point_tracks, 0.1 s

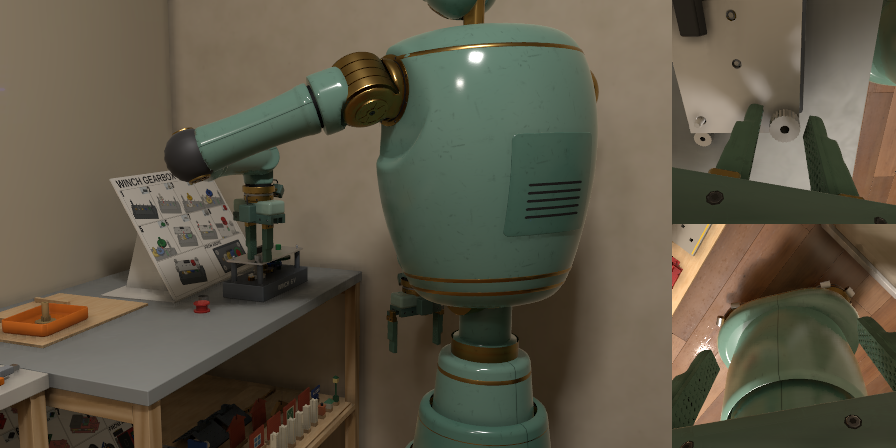R 182 273 1626, 0 99 15, 88 -8 47, 110. L -165 67 1532, 0 99 15, 79 9 -60, 34. Base. Camera 1202, 0 -99 -15
0: (415.1, 291.0, 1.608)
1: (390.5, 346.4, 1.596)
2: (437.2, 337.6, 1.657)
10: (257.7, 199.0, 1.513)
11: (267.7, 255.7, 1.516)
12: (249.7, 252.7, 1.548)
base: (0.000, 0.000, 0.000)

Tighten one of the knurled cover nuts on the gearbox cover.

10: (257.6, 199.5, 1.513)
11: (267.3, 256.2, 1.514)
12: (249.9, 253.0, 1.549)
